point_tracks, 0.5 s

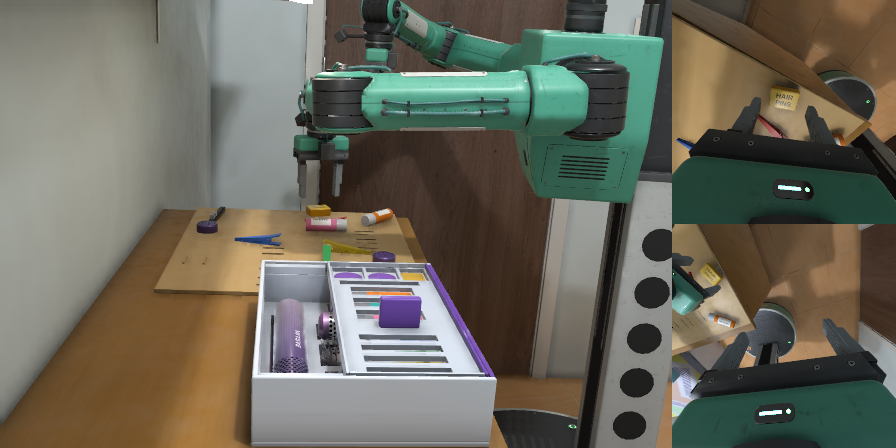R 91 -288 1752, -5 96 28, 12 -27 95, 110. L -37 -72 1634, -5 96 27, 94 -5 34, 66. Base. Camera 448, 5 -96 -28
0: (377.3, 47.3, 1.719)
1: (371.7, 103.1, 1.690)
2: (375.9, 96.8, 1.814)
10: (320.7, 135.5, 1.601)
11: (336.7, 189.4, 1.648)
12: (299.4, 190.8, 1.619)
base: (0.000, 0.000, 0.000)

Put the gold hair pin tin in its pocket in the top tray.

0: (377.4, 47.4, 1.719)
1: (371.9, 103.2, 1.690)
2: (376.0, 96.9, 1.814)
10: (320.2, 150.1, 1.609)
11: (336.1, 203.3, 1.657)
12: (299.0, 204.9, 1.627)
